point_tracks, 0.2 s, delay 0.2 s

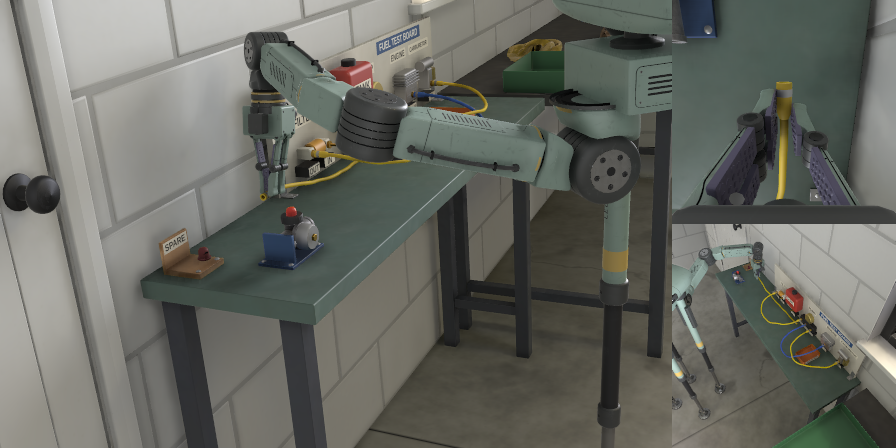R -122 -73 1605, 1 98 20, -88 -9 46, 12. Base. Camera 1361, -9 -93 -35
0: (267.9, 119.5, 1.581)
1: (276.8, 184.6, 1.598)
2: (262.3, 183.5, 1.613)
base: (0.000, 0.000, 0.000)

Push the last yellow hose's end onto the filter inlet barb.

0: (280.2, 110.5, 1.553)
1: (286.3, 176.5, 1.576)
2: (277.6, 175.5, 1.586)
